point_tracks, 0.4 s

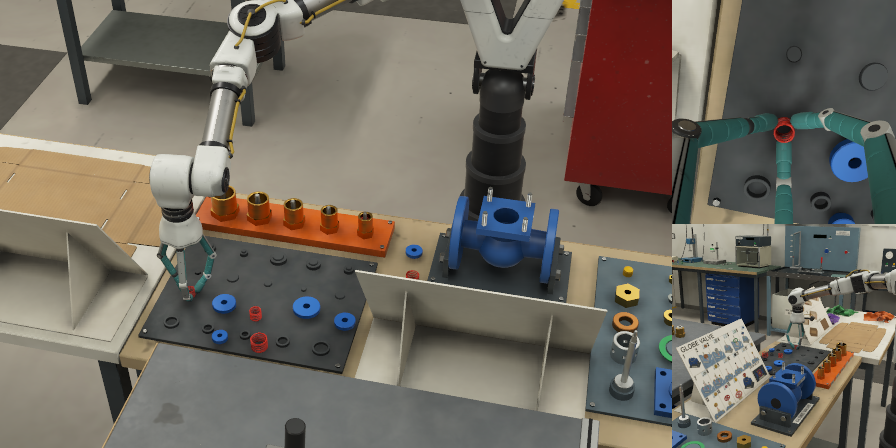R -294 134 2064, 2 76 65, 87 30 -38, 15, tips 0 -13 199, 12 7 199, -13 7 199. Base. Camera 1445, -2 -76 -65
0: (182.2, 245.1, 1.986)
1: (181.8, 286.8, 2.070)
2: (196.2, 292.5, 2.057)
3: (0.000, -0.013, 0.199)
4: (0.012, 0.007, 0.199)
5: (-0.013, 0.007, 0.199)
base: (0.000, 0.000, 0.000)

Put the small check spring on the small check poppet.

0: (189.8, 232.3, 1.980)
1: (192.2, 275.8, 2.061)
2: (200.6, 279.1, 2.053)
3: (0.000, 0.000, 0.195)
4: (-0.006, -0.003, 0.192)
5: (0.005, -0.003, 0.192)
